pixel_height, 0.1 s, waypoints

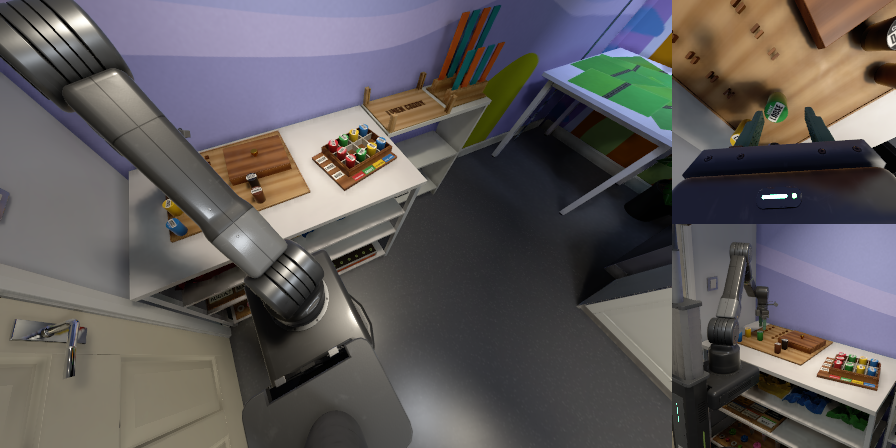R -500 613 531, 1 100 0, 99 -1 -12, 58. Base. Camera 720, 0 86 51, 100 0 0

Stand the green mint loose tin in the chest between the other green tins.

R191187093500500501500 B500500500
